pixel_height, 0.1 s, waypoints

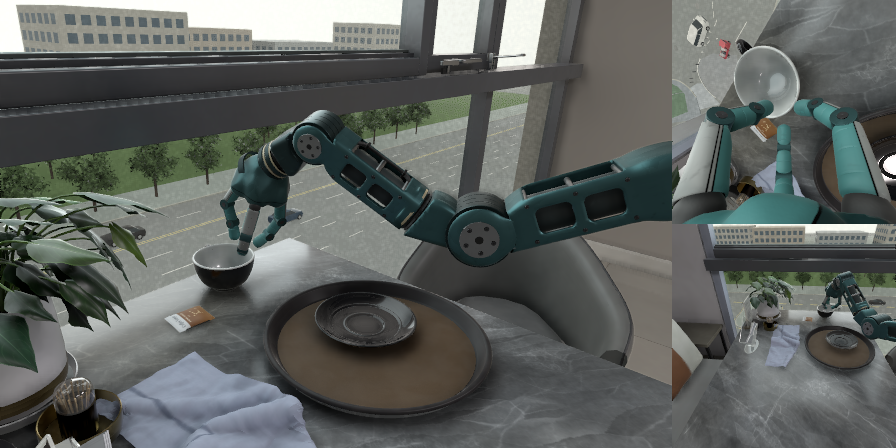R -143 343 790, -28 95 16, 82 32 -47, 30, tips 0 -23 152, 20 11 152, -20 12 152. Camera 448, 1 36 93, 100 -4 0

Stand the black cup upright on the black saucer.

R245240103499500499499t500500500i500501500m500500500
